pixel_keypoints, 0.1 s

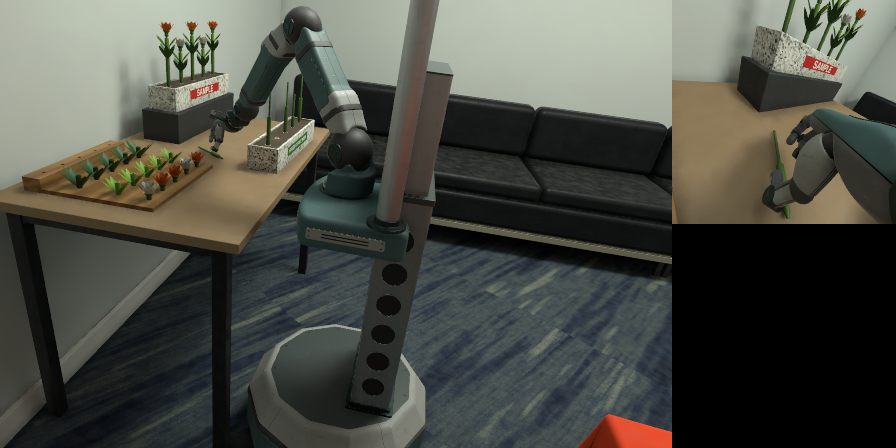R -432 -266 1598, -51 78 36, -31 -56 77, 29, tips 16 17 107, 16 77 108, 7 44 74. Base. Camera 1281, 11 -90 -43

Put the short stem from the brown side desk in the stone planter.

R394343502377388501376382497t499500501i500500500m500500500
